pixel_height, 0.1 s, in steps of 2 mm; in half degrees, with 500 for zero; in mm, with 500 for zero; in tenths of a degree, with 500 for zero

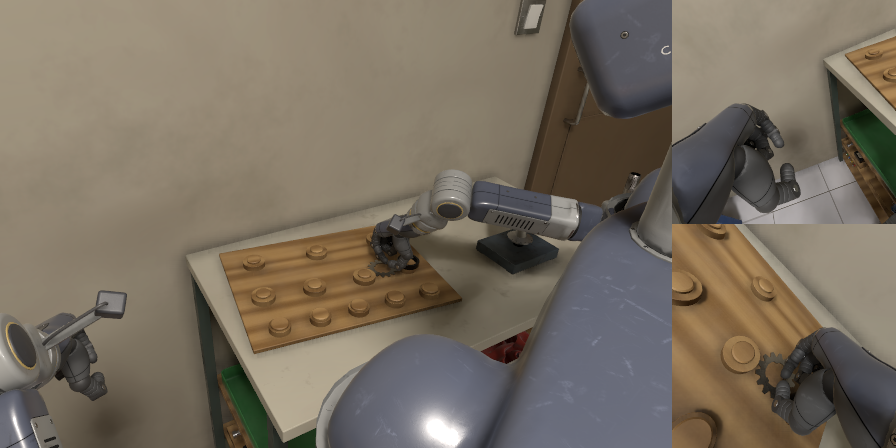R 129 585 834, 0 100 0, -62 0 79, 0, tips 17 37 106, 19 55 108, 7 43 74, -10 40 66, -21 39 60. L -285 492 446, 21 94 26, 54 11 -84, 11, tips 17 -28 107, 18 -65 108, 6 -44 74, -10 -40 66, -21 -39 60. Base. Camera 1405, 2 51 86, 100 -4 0

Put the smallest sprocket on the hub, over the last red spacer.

R384262410500514500509t500493502i498509500m500500500r500500500l500500500 L096372456500500500501t500500500i500500500m500500500r500500500l500500500 B500500500
